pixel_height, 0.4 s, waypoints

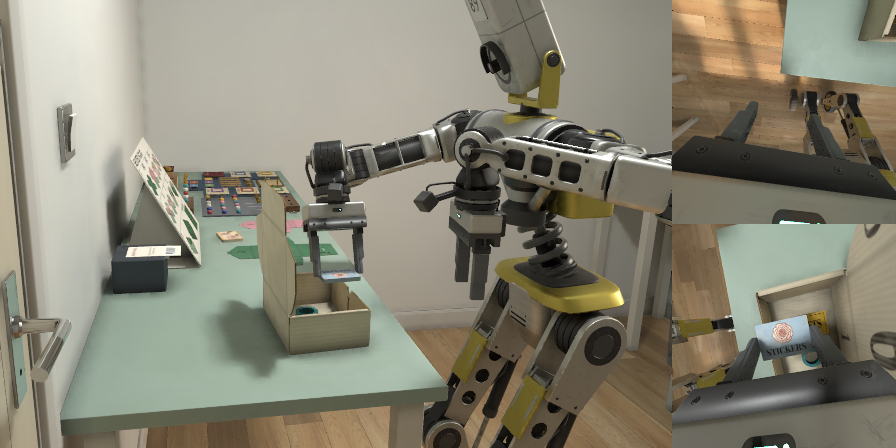R 14 375 1142, 10 94 -33, -95 0 -30, 69. L 214 330 952, 0 100 0, -10 0 100, 70. Base. Camera 497, 1 25 97, 100 -3 0

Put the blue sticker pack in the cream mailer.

R319284093500500500495 L468282167 B500500500
